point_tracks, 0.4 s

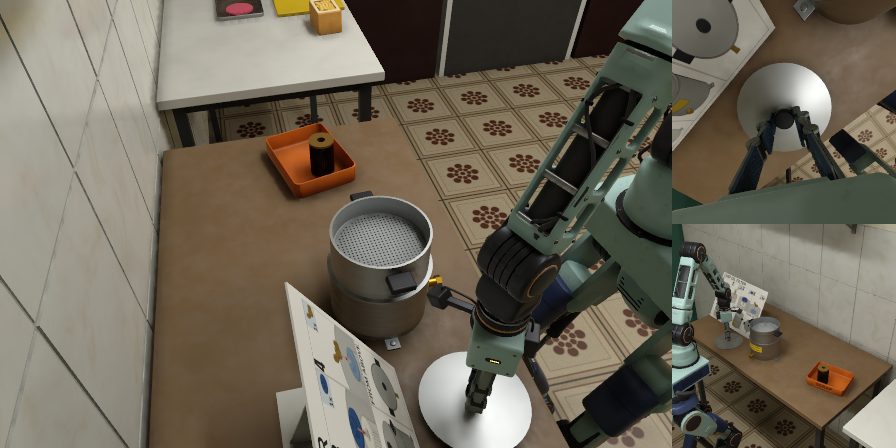R 209 244 768, 3 72 69, 30 -67 68, 31. Camera 761, -3 -72 -70
0: (491.1, 342.3, 0.685)
1: (474.4, 403.3, 0.751)
2: (478.3, 372.9, 0.785)

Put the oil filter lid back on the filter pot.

0: (492.5, 338.3, 0.678)
1: (475.9, 397.2, 0.747)
2: (479.0, 372.5, 0.775)
